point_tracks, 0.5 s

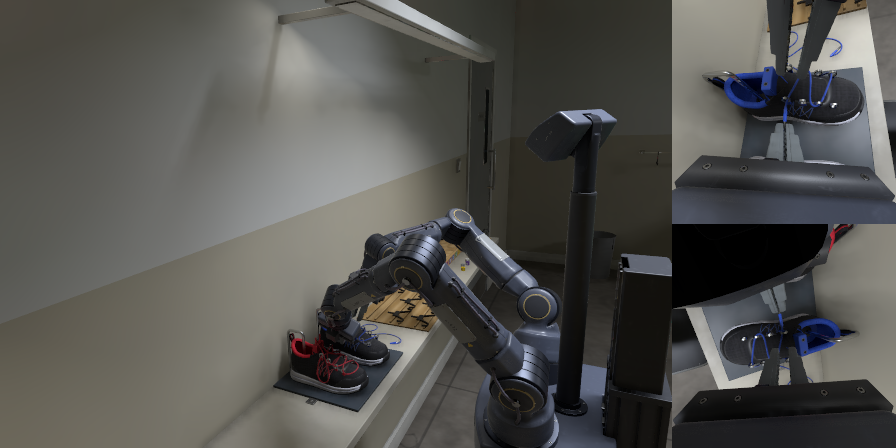R 63 271 1362, -28 91 31, -79 -40 46, 13. L 15 332 1320, 6 61 79, 84 39 -36, 2. Base. Camera 719, -4 -97 -23
0: (368.2, 279.0, 1.324)
1: (360.6, 316.7, 1.355)
2: (351.7, 311.3, 1.369)
10: (337.9, 319.2, 1.225)
11: (343.3, 339.5, 1.316)
12: (336.8, 335.8, 1.324)
base: (0.000, 0.000, 0.000)

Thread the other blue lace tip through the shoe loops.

0: (382.5, 272.1, 1.363)
1: (374.4, 310.7, 1.378)
2: (366.4, 305.1, 1.401)
10: (345.9, 303.4, 1.225)
11: (342.0, 335.7, 1.287)
12: (335.9, 332.4, 1.294)
